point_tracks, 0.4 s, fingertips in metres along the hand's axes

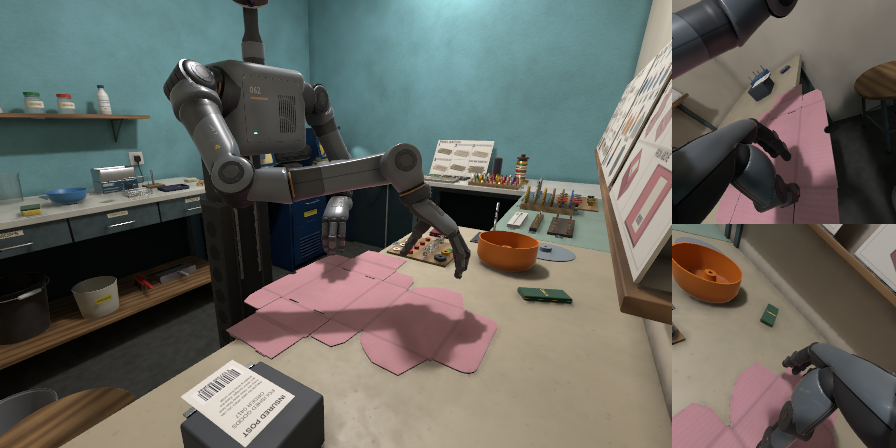R 209 76 700, -13 93 36, 90 25 -34, 96, tips 17 -13 122, 29 106 123, 6 107 124, -18 107 121. L -12 58 894, -2 97 23, 15 -23 96, 41, tips 17 -23 124, 26 -71 125, 6 -91 124, -15 -71 121. Base. Camera 1204, -1 -96 -30
0: (443.8, 206.0, 0.657)
1: (404.5, 250.2, 0.720)
2: (457.8, 265.6, 0.680)
3 thumb: (0.017, -0.013, 0.122)
4 index: (0.029, 0.106, 0.123)
5 middle: (0.006, 0.107, 0.124)
6 ring: (-0.018, 0.107, 0.121)
10: (331.2, 201.2, 0.866)
11: (332.3, 240.5, 0.923)
12: (328.8, 246.8, 0.864)
13 thumb: (0.017, -0.023, 0.124)
14 index: (0.026, -0.071, 0.125)
15 middle: (0.006, -0.091, 0.124)
16 ring: (-0.015, -0.071, 0.121)
base: (0.000, 0.000, 0.000)

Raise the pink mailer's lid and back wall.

0: (467.2, 201.0, 0.679)
1: (427.7, 245.0, 0.741)
2: (480.9, 258.7, 0.702)
4 index: (0.029, 0.106, 0.124)
10: (322.0, 201.4, 0.865)
11: (324.1, 241.8, 0.914)
12: (317.7, 246.5, 0.865)
15 middle: (0.006, -0.071, 0.124)
